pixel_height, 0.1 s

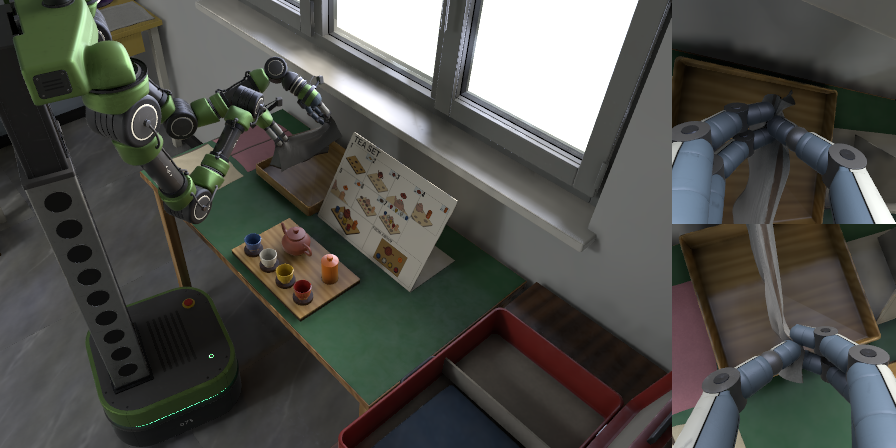R -177 1149 1608, 48 86 14, 44 -10 -89, 0, tips 0 5 141, 12 13 146, -12 17 144. L -29 1143 1710, 51 85 11, 65 -30 -70, 0, tips 0 -5 141, 12 -16 144, -12 -13 146. Base. Camera 1338, 0 69 73, 100 0 0

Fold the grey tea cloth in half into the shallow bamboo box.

R280138187500500500500t500518488i500479491m500491497 L327119192500500500501t500484489i500510496m500521491
